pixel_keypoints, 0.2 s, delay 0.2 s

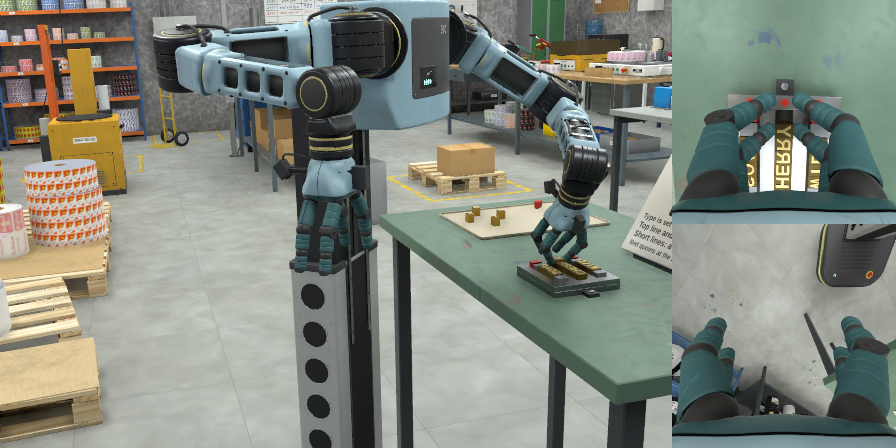R -1 38 1042, 4 97 25, 46 -24 85, 112, tips 19 -66 131, 19 66 131, -19 66 131, -19 -66 131. L 449 60 1530, -8 78 62, 96 -10 26, 16, tips 19 16 132, 19 -16 131, -19 -16 131, -19 16 131. Base. Camera 1369, -4 -97 -25

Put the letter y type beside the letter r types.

R495413500476559500519520500t500500500i500500500m500500500r500500500 L732473500726539501705543499t500507500i500494500m500504497r500495496 B500500500
